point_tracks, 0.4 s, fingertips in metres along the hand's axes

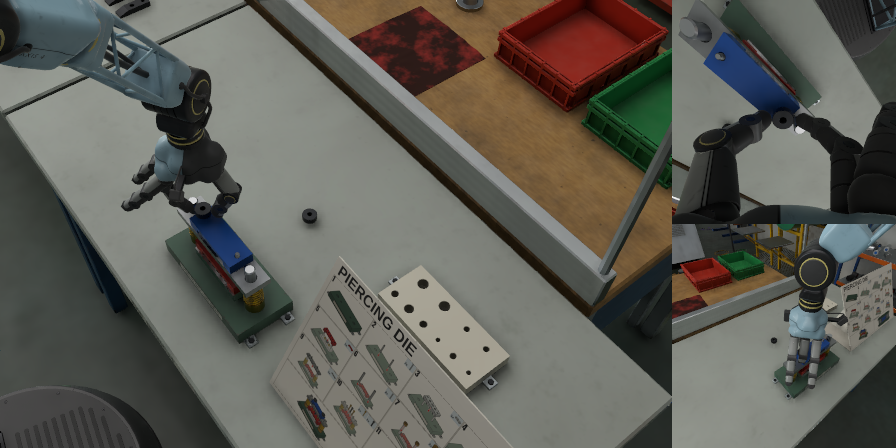R -239 -34 1385, 0 60 80, -98 -14 10, 33, tips 0 -29 176, 30 123 158, 0 27 178, -30 125 157. Base. Camera 2118, 0 -59 -80
0: (190.5, 159.2, 1.289)
1: (214.7, 206.1, 1.382)
2: (186.1, 202.0, 1.387)
3 thumb: (0.000, -0.029, 0.176)
4 index: (0.030, 0.123, 0.158)
5 middle: (0.000, 0.027, 0.178)
6 ring: (-0.030, 0.125, 0.157)
base: (0.000, 0.000, 0.000)

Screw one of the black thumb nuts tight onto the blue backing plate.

0: (190.5, 160.1, 1.289)
1: (209.5, 202.4, 1.389)
2: (191.7, 207.2, 1.382)
3 thumb: (0.000, -0.025, 0.176)
4 index: (0.030, 0.125, 0.157)
5 middle: (0.000, 0.022, 0.178)
6 ring: (-0.030, 0.124, 0.157)
